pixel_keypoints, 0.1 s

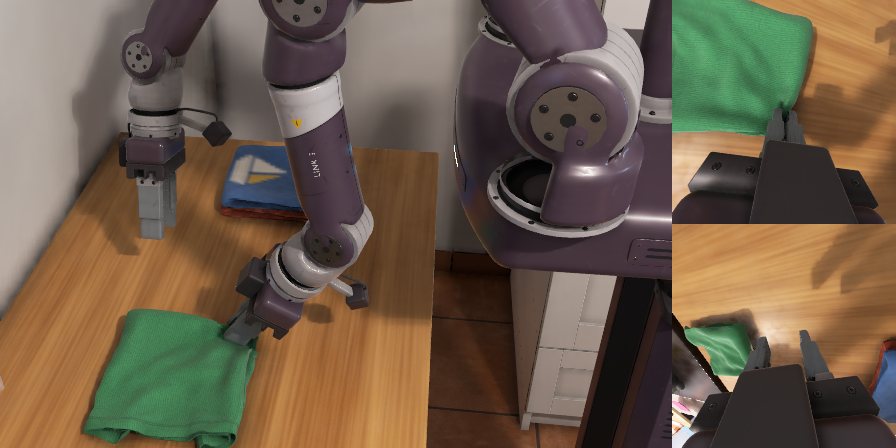R -235 -1 1159, -4 94 33, 13 -32 94, 42. L -118 130 1073, -54 55 64, 12 -70 70, 7. Base. Camera 1555, 0 -81 -59

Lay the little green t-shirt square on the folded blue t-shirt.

R317378486312523488327498488 L450593489406643496402666500 B500500500
